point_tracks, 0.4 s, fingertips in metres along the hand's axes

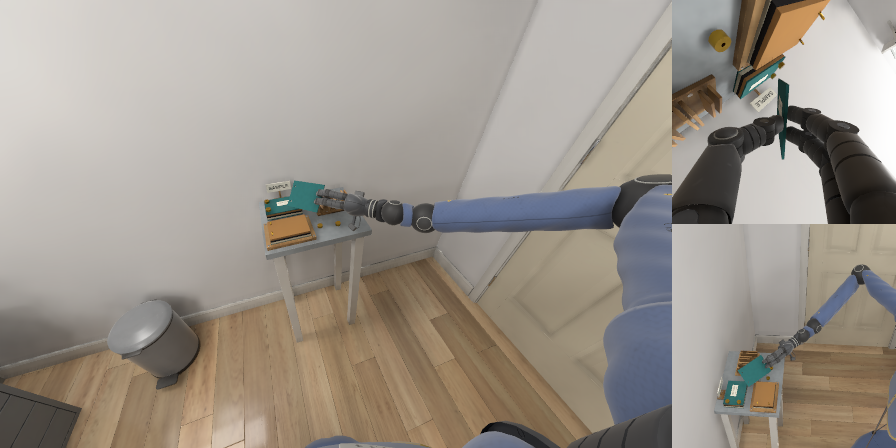R -52 -90 813, -89 -21 41, -38 -15 -91, 0, tips 0 -10 176, 15 10 178, -15 10 178. Base. Camera 588, 0 -76 -65
0: (350.9, 203.9, 0.764)
1: (321.7, 198.8, 0.822)
2: (319.3, 197.4, 0.804)
3 thumb: (0.000, -0.010, 0.176)
4 index: (0.015, 0.010, 0.178)
5 middle: (-0.015, 0.010, 0.178)
base: (0.000, 0.000, 0.000)

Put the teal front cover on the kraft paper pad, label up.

0: (348.5, 200.9, 0.777)
1: (317.0, 199.1, 0.818)
2: (315.2, 201.7, 0.801)
3 thumb: (0.000, 0.011, 0.165)
4 index: (0.015, -0.008, 0.170)
5 middle: (-0.015, -0.006, 0.170)
